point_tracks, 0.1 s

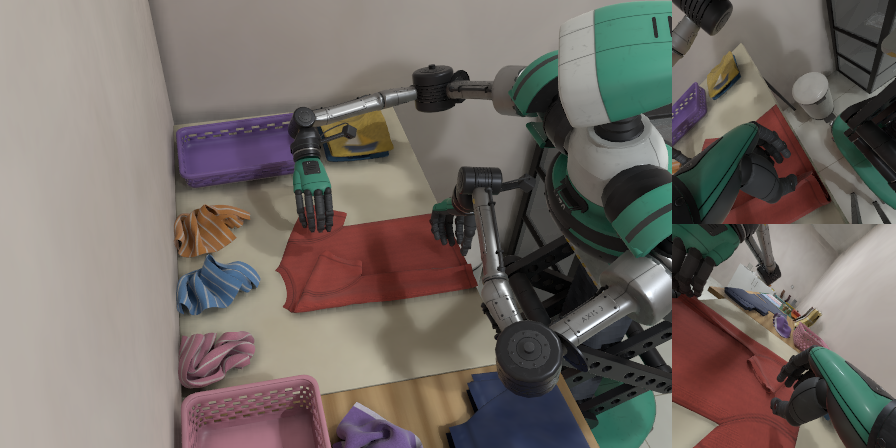R -26 -3 1370, 9 94 34, 17 32 -93, 24, tips 15 28 125, 21 66 126, 4 66 125, -13 67 122, -28 69 109. L 255 41 1324, 4 87 50, 19 48 -86, 24, tips 15 -27 124, 21 -66 125, 4 -66 125, -13 -67 122, -28 -69 109. Base. Camera 1772, 0 -72 -69
0: (317.4, 167.0, 1.329)
1: (321.3, 218.5, 1.390)
2: (324.4, 225.1, 1.350)
3: (0.015, 0.028, 0.125)
4: (0.021, 0.066, 0.126)
5: (0.004, 0.066, 0.125)
6: (-0.013, 0.067, 0.122)
7: (-0.028, 0.069, 0.109)
10: (463.0, 190.6, 1.264)
11: (463.4, 248.4, 1.305)
12: (455.8, 237.4, 1.343)
13: (0.015, -0.027, 0.124)
14: (0.021, -0.066, 0.125)
15: (0.004, -0.066, 0.125)
16: (-0.013, -0.067, 0.122)
17: (-0.028, -0.069, 0.109)
base: (0.000, 0.000, 0.000)

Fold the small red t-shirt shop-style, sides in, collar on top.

0: (315.8, 163.6, 1.335)
1: (319.4, 213.5, 1.401)
2: (322.5, 221.0, 1.361)
4: (0.021, 0.065, 0.125)
5: (0.004, 0.066, 0.126)
10: (461.2, 185.5, 1.274)
11: (460.9, 242.3, 1.319)
12: (453.5, 231.0, 1.356)
14: (0.021, -0.066, 0.126)
17: (-0.027, -0.069, 0.109)
